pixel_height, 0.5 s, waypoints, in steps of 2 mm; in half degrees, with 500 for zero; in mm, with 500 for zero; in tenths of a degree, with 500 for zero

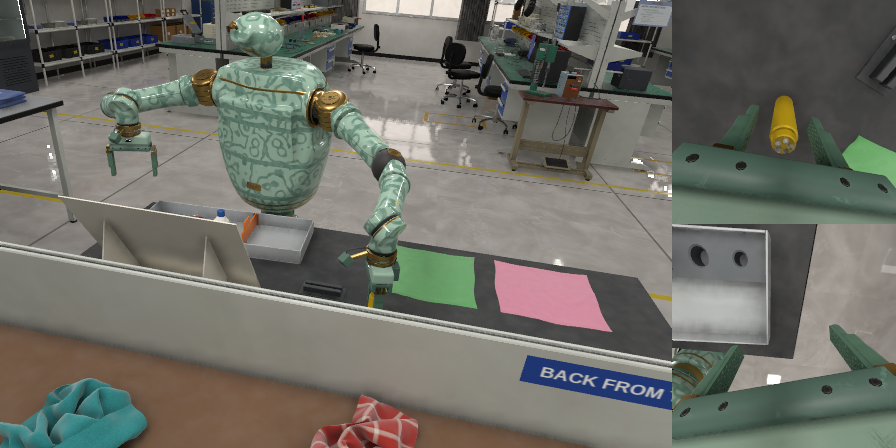R -585 563 1388, 0 100 0, -99 0 -14, 110. L 137 670 918, -1 100 -1, -7 1 100, 63. Base. Camera 1531, 3 45 89, 100 -7 0

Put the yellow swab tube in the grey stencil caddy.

R134171484 L373304430500500500437 B500500499
